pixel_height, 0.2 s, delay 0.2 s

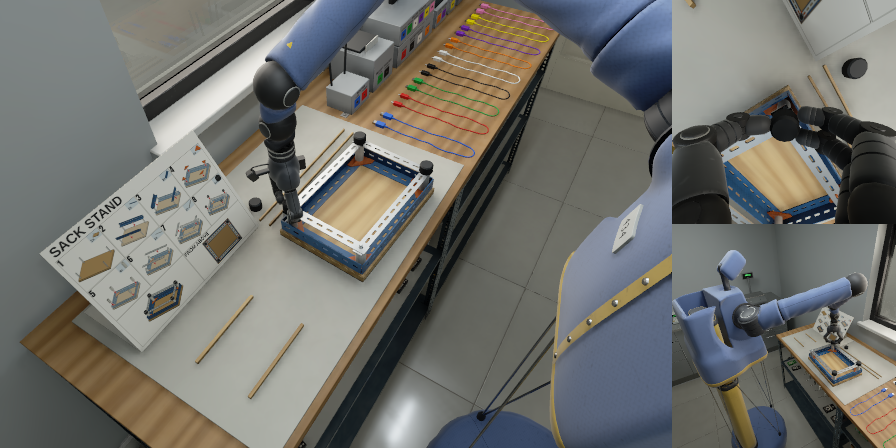R -133 877 781, -1 100 1, -34 -1 94, 29, tips 0 -27 159, 15 25 160, -15 25 160. Base. Camera 987, -2 77 64, 100 2 0

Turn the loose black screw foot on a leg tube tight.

R288206111500496500498t500499500i500495500m500500500 B500500500
